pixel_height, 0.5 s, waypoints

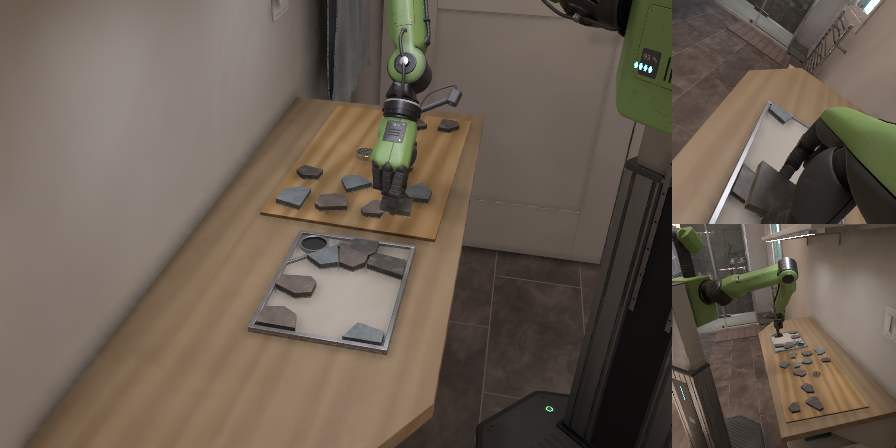R 108 617 1066, 0 100 -2, -33 -2 -95, 21, tips 14 22 124, 15 70 125, 6 45 63, -10 43 56. Base. Camera 732, 0 53 85, 100 -1 0

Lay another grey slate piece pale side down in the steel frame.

R395217081500500500485t503517496i502483496m500500500r500500500 B500500500
